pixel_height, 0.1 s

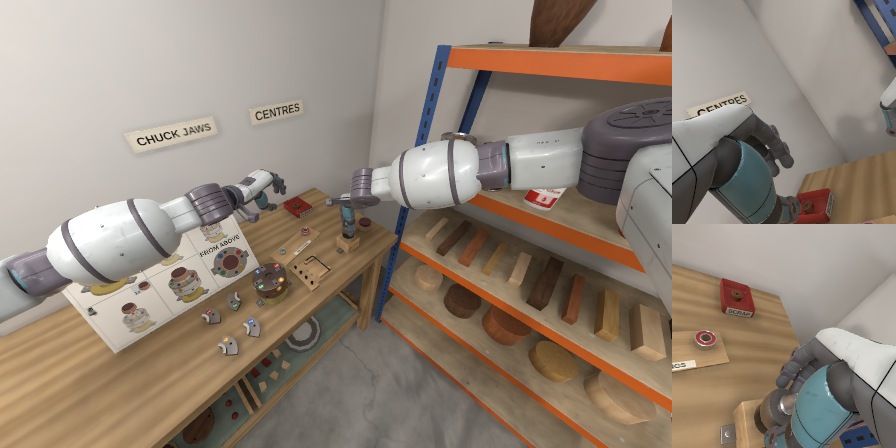R 47 535 624, 1 100 -1, -12 1 99, 51, tips 22 22 154, 34 93 154, 9 93 155. L -203 421 631, 19 82 54, -27 57 -78, 36, tips 21 -30 153, 34 -87 154, 8 -87 154. Base. Head 2 40. Camera 643, 0 65 76, 100 0 0

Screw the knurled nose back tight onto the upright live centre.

R348224108500463502498t499502499i500500500m500500500 L275197221t500501501i500501500 B500500500
